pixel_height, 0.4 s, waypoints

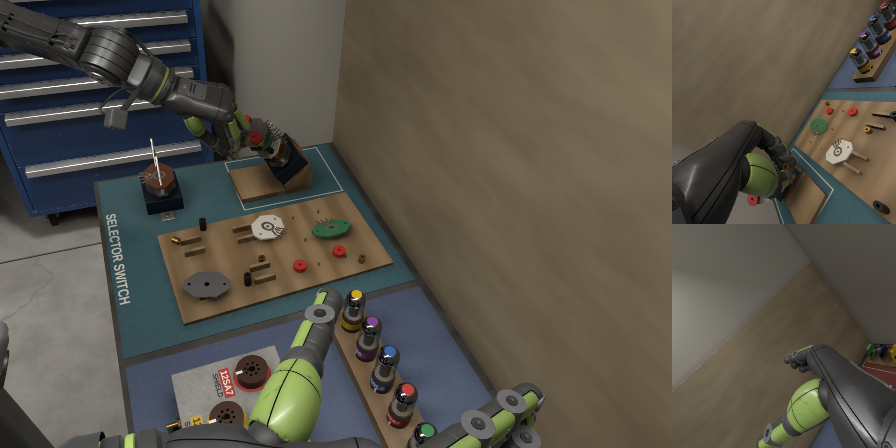R 65 248 162, 56 14 82, 83 -6 -55, 96, tips 15 -12 123, 21 106 124, 4 106 125, -13 107 122, -28 104 102. L -131 536 728, 28 94 19, -96 28 4, 2, tips 15 -38 124, 24 -53 125, 6 -57 125, -10 -43 55, -22 -42 51. Base. Camera 684, 6 69 72, 100 -9 0

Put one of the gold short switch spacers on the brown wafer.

R412353437 L144128138475495526498t501490497i499504499m500507497r500500500l500500500 B500500500
